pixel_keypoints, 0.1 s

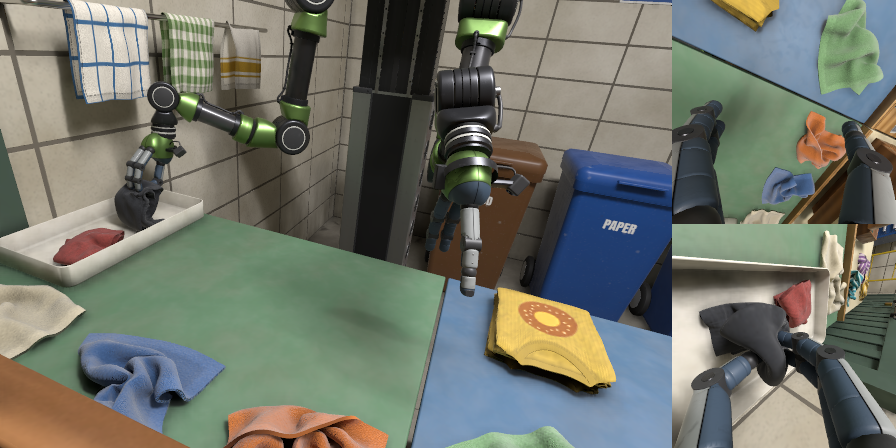R -495 -96 942, -32 88 -35, -18 -42 -89, 7, tips 0 -23 144, 12 -1 146, -12 2 146. L 162 51 535, -8 95 30, 0 30 -95, 126, tips 0 75 145, 12 -74 147, -12 -74 147. Base. Camera 1273, 8 -90 -43

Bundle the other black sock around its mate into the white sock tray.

R308398459292466473286462478t500509497i500493497m500494497 L628428500630587500600526500 B500500500
